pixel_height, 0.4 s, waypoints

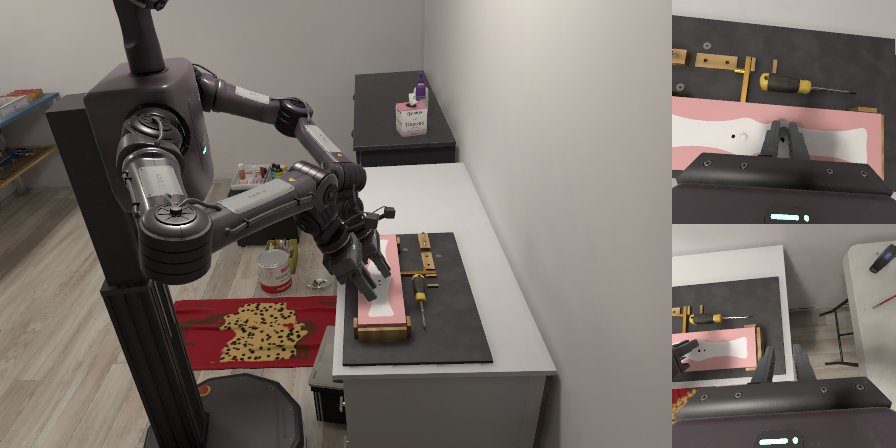R 24 637 830, 46 89 -2, -4 0 -100, 26. L 74 772 1083, 44 90 -2, -4 0 -100, 12. Base. Camera 863, -4 50 87, 100 7 0

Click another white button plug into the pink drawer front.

R369288225 L379271087500500500495 B500500500
